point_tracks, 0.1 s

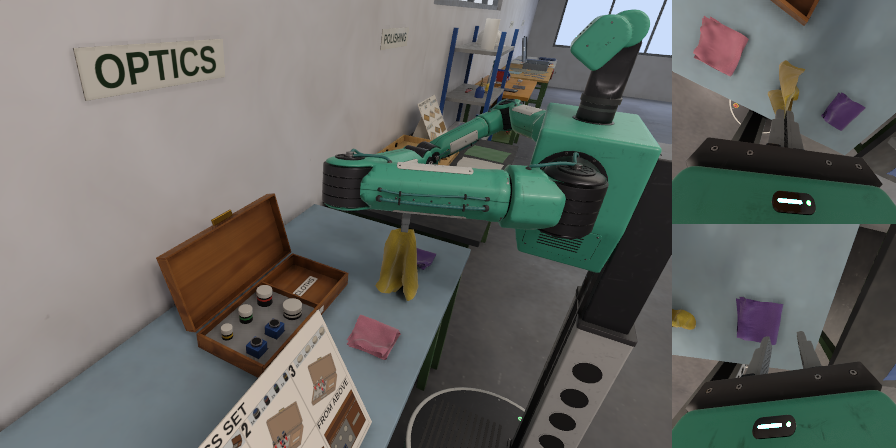R 304 -62 1504, -7 87 48, 13 -47 87, 38. L 203 9 1196, -5 88 48, 13 -47 87, 2. Base. Camera 829, 6 -87 -48
0: (422.2, 176.3, 1.446)
1: (416.9, 209.7, 1.479)
2: (416.2, 202.9, 1.529)
10: (409.5, 189.0, 1.139)
11: (403.7, 224.4, 1.206)
12: (403.8, 228.0, 1.187)
base: (0.000, 0.000, 0.000)

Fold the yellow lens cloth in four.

10: (399.5, 200.5, 1.139)
11: (394.2, 235.3, 1.206)
12: (394.2, 238.9, 1.187)
